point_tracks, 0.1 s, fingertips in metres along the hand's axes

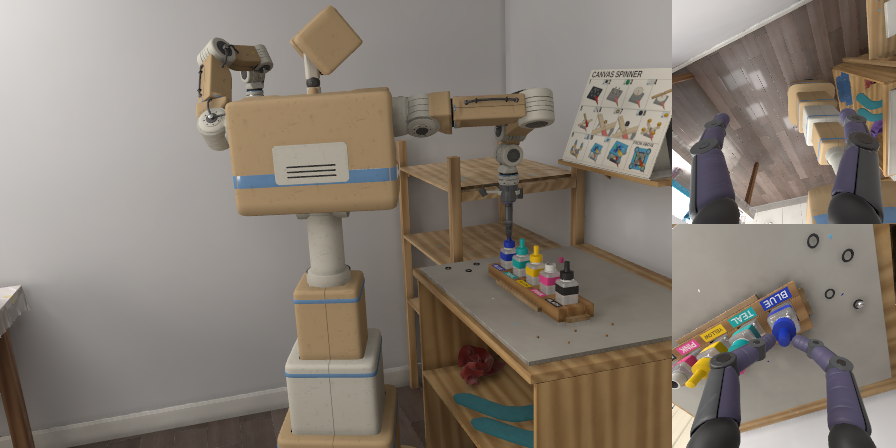R 525 22 1869, 8 97 24, 31 -25 92, 18, tips 0 -18 146, 0 17 146. L -263 -284 2142, 8 97 24, 99 -4 -15, 126, tips 0 75 146, 0 -74 147. Base. Camera 679, -8 -97 -24
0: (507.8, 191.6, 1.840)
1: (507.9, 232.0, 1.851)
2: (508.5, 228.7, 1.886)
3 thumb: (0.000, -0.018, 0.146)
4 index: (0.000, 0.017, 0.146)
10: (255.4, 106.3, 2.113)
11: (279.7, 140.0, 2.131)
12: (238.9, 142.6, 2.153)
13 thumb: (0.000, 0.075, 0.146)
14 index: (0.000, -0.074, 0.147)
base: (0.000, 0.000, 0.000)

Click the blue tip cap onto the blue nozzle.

0: (508.0, 192.8, 1.841)
1: (508.1, 232.8, 1.856)
2: (508.6, 230.2, 1.883)
3 thumb: (0.000, -0.013, 0.146)
4 index: (0.000, 0.013, 0.146)
10: (255.5, 106.3, 2.113)
11: (279.7, 140.0, 2.131)
12: (239.0, 142.6, 2.153)
